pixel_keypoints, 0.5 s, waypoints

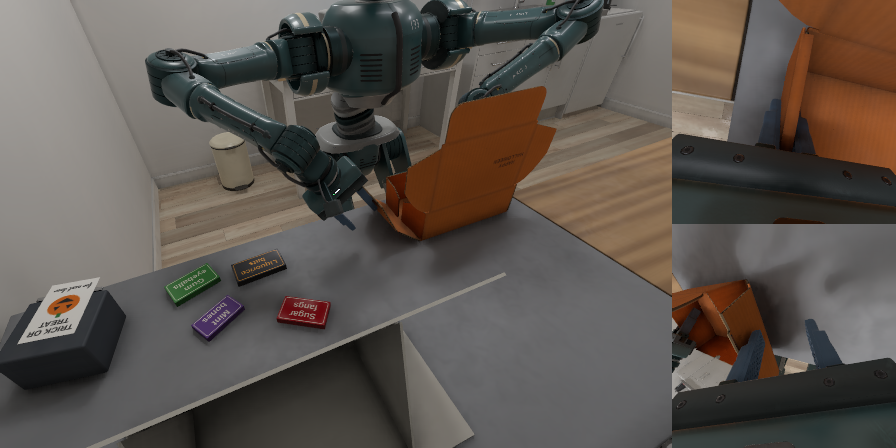R 50 -19 676, 55 48 68, -73 67 12, 49. L 377 -84 812, 25 96 15, -92 28 -27, 9. Base. Camera 489, -5 -78 -63

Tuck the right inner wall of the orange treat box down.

R513391526558441500532473495 L643376501648450502656446499 B500500500
